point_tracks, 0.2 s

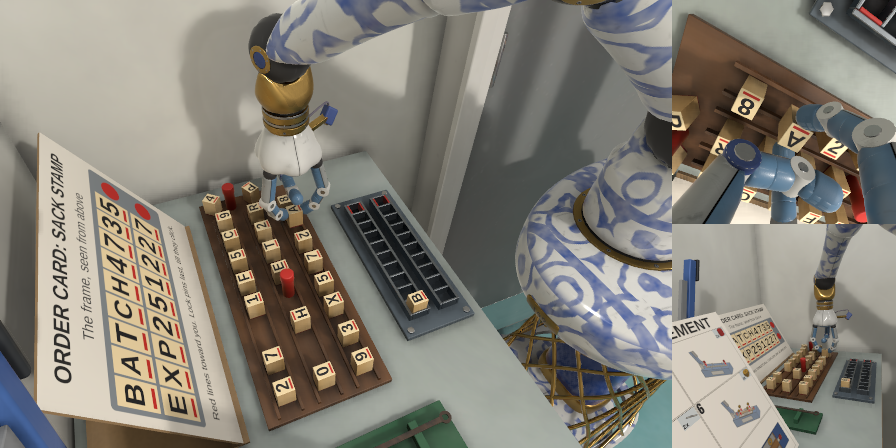R -68 -30 727, -2 68 74, 39 69 -62, 29, tips 0 29 102, 17 9 147, -17 9 147. Base. Camera 568, 1 -68 -73
0: (286.6, 140.2, 0.638)
1: (285.6, 193.0, 0.742)
2: (296.1, 214.1, 0.712)
3: (0.000, 0.029, 0.102)
4: (0.017, 0.009, 0.147)
5: (-0.017, 0.009, 0.147)
base: (0.000, 0.000, 0.000)

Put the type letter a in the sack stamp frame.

0: (292.4, 122.0, 0.608)
1: (292.1, 182.8, 0.707)
2: (299.8, 197.7, 0.686)
3: (0.000, 0.028, 0.102)
4: (0.010, 0.008, 0.144)
5: (-0.010, 0.008, 0.144)
